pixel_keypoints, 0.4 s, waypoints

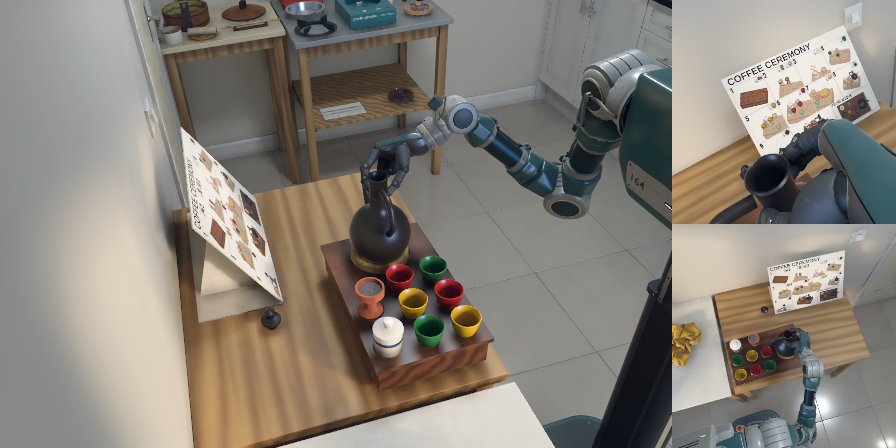R 88 -78 1239, -35 93 -14, -87 -27 41, 33, tips 15 21 124, 23 69 126, 6 69 125, -10 43 56, -22 42 51. Base. Camera 1836, -6 -78 -63

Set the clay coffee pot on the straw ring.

R560364499554447498529437500t500498500i500502500m500502500r500500500l501499501 B500500500
